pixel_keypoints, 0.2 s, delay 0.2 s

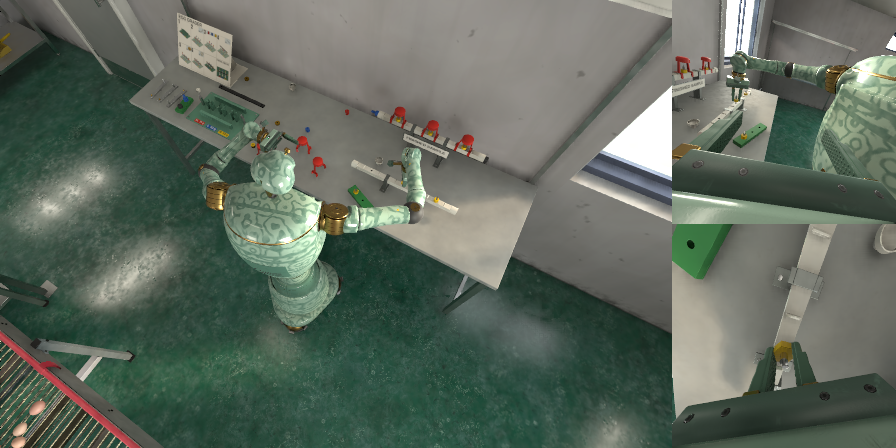R 340 -209 1724, 3 43 90, 1 -90 43, 22. L -215 -332 1572, 86 48 -17, -51 76 -40, 110. Base. Camera 2437, -2 -42 -91

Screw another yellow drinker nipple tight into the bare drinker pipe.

R571417507566441509566435505 L430373500 B500500500
